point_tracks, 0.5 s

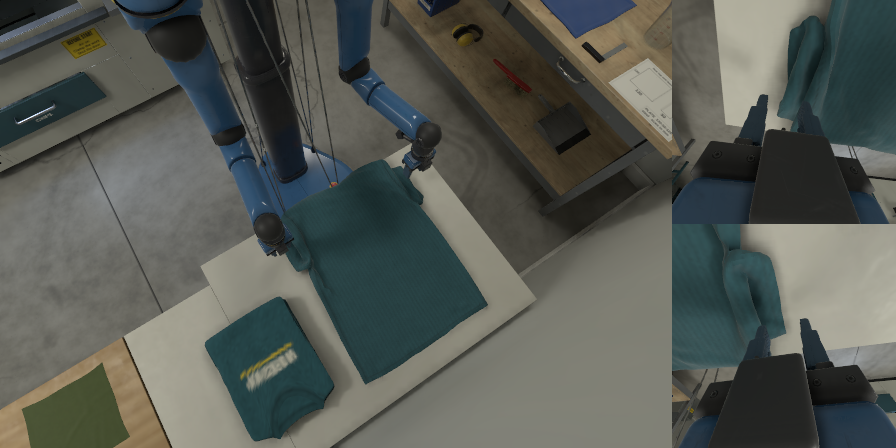R -180 77 1195, 0 30 95, -83 53 -17, 43. L 267 -186 1275, 0 31 95, -83 53 -17, 42. Base. Camera 1243, 0 -30 -95
0: (273.7, 236.7, 1.080)
1: (287.7, 241.4, 1.200)
2: (271.2, 251.8, 1.189)
10: (419.6, 152.2, 1.161)
11: (404.8, 173.7, 1.270)
12: (419.1, 164.7, 1.281)
base: (0.000, 0.000, 0.000)

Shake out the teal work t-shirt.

0: (273.9, 238.8, 1.082)
1: (288.1, 243.3, 1.202)
2: (271.2, 253.0, 1.192)
10: (420.7, 153.9, 1.164)
11: (405.7, 174.7, 1.273)
12: (420.4, 166.2, 1.283)
